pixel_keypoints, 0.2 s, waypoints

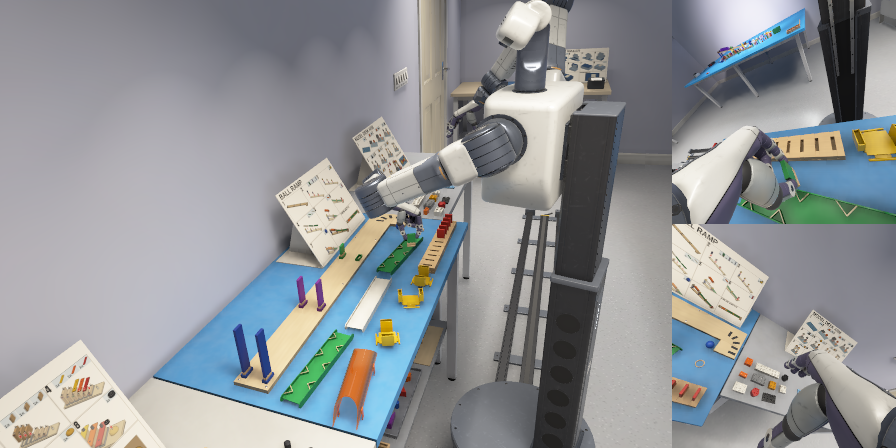R 485 -337 1838, 9 90 42, -81 -18 56, 96, tips 15 -12 123, 21 106 124, 4 106 125, -13 107 122, -28 104 102. L 258 39 1664, 10 96 25, -99 10 -2, 11, tips 15 -29 124, 15 -67 125, 6 -43 65, -9 -40 58, -21 -40 53. Base. Camera 842, -9 -90 -42

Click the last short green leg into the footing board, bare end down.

R626320500 L556466500558517500563515502t501486496i502514496m500499498r499499499l500499498 B500500500
